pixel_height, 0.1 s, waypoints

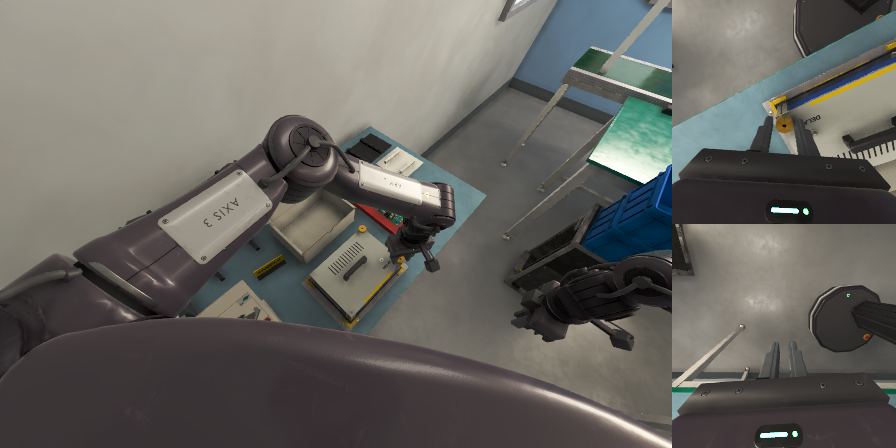R 435 610 112, -1 100 0, -63 -1 -77, 12. L 188 658 291, 0 100 0, -97 0 -23, 31. Base. Head 10 58. Camera 742, 0 85 53, 100 0 0

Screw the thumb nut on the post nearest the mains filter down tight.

R519319131500500500500 L399257082500462499500 B500500500 E496499
